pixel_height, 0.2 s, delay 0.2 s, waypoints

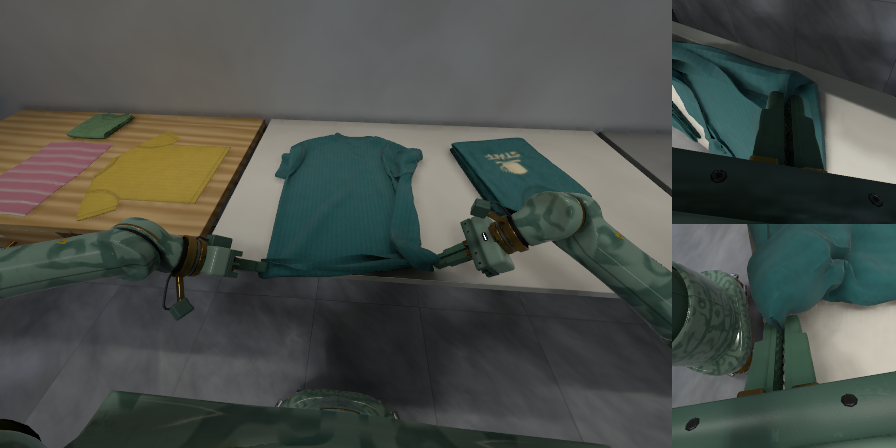R 230 440 243, -62 79 4, 8 1 100, 4. L -165 433 227, 61 75 26, -77 51 38, 3. Base. Camera 487, 0 78 62, 100 0 0

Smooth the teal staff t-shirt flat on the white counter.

R441259051500500500498 L258266054499500501497 B501500500
